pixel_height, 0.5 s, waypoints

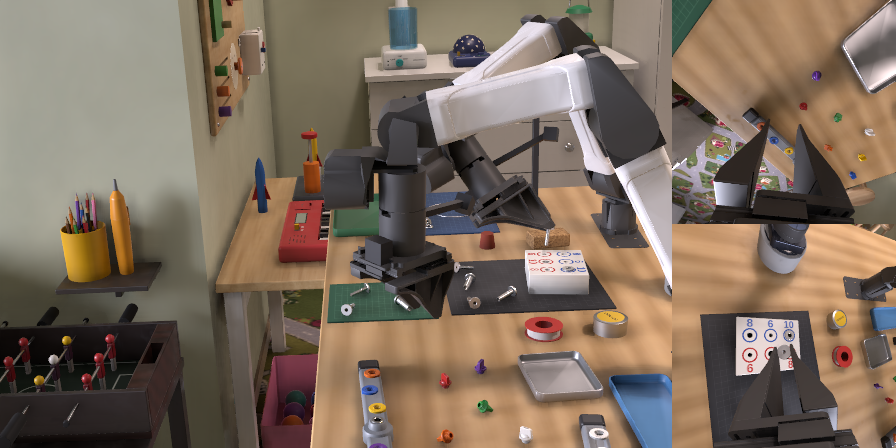R 314 477 1379, 51 76 -39, 0 -46 -89, 16. L 92 477 1078, -3 100 2, 64 4 -77, 36. Camera 580, -2 32 95, 100 5 0

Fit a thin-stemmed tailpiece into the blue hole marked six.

R555221104521530481490 L426304104500500500499
